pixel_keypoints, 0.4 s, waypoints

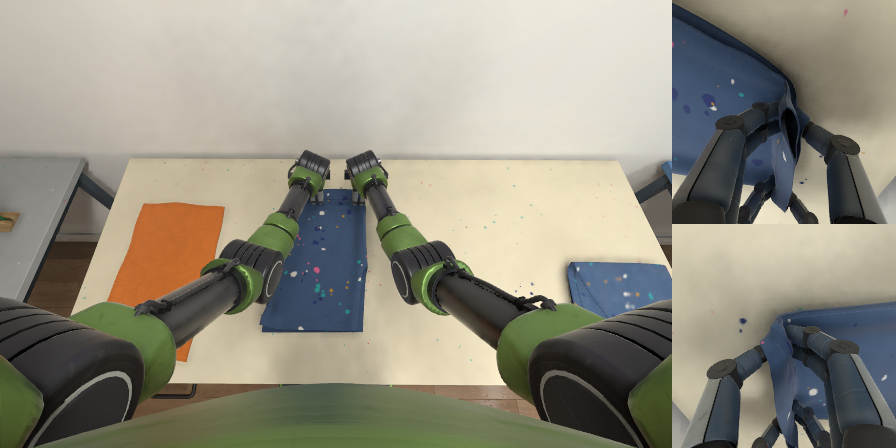R 71 -85 1041, 0 54 84, 0 84 -54, 2, tips 0 -10 143, 12 9 145, -12 9 145. L -59 -85 1040, 0 54 84, 1 -84 54, 0, tips 0 11 144, 12 -6 147, -12 -7 146. Base. Head 0 63. Camera 1723, 0 -45 -89

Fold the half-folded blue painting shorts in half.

R524422458521454463521459469t500527484i500479490m500478489 L478422458480455464480459469t500472483i500524486m500523487 B500500500
